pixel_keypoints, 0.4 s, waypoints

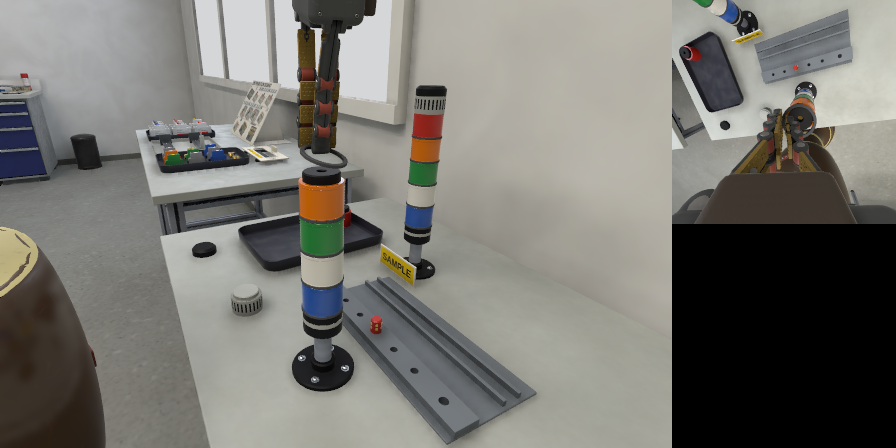R -20 -103 444, -7 82 56, 27 56 -78, 4. Camera 405, 1 -92 -39

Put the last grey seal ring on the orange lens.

R486194498479362495483371502
